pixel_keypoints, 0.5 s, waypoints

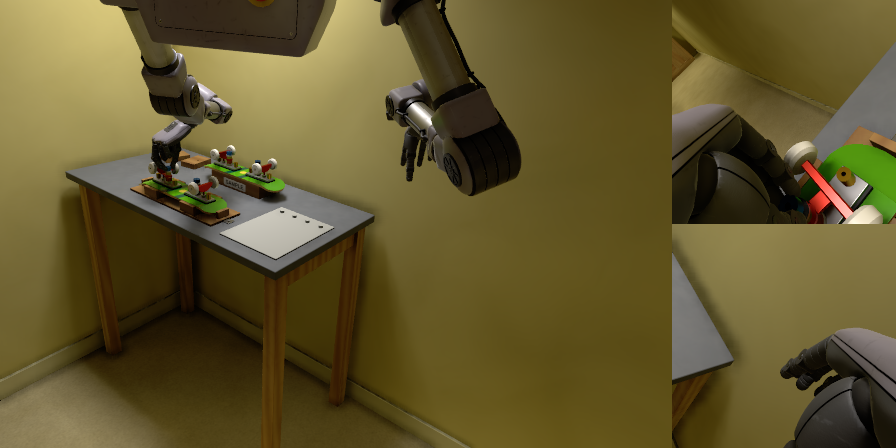R 179 -136 1127, -8 90 43, 10 -42 90, 96, tips 15 -12 123, 26 105 124, 5 106 125, -16 106 122, -40 102 103. L -505 -177 1371, -8 90 42, 80 -19 57, 10, tips 15 -34 124, 21 -58 125, 5 -59 126, -12 -43 56, -28 -40 51. Base. Camera 1348, 8 -90 -43

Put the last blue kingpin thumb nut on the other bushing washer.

R579344500t500500500i500500500 L329352500336411495329411505t501485495i499508497m500509496r500500500l500500500 B500500500
